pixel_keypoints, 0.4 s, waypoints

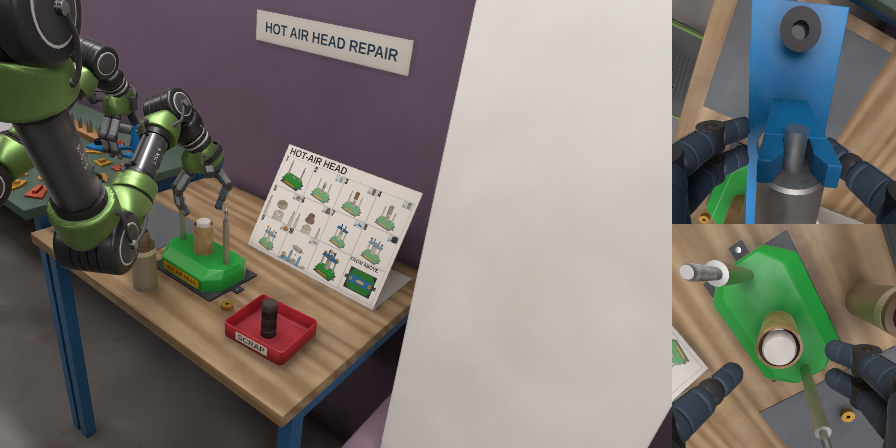R -306 -42 1153, -14 88 46, -87 11 -48, 60, tips 0 -39 145, 12 38 147, -12 38 146. L -519 -186 1241, -11 88 46, 29 -42 86, 47, tips 0 33 145, 12 -31 146, -12 -31 146. Base. Camera 706, 10 -88 -46

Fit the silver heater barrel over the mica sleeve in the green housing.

R333375447354450455314458444t500496500i500504500m500504500 L285313499296380494282389504t500472492i500523494m500523492 B500500500
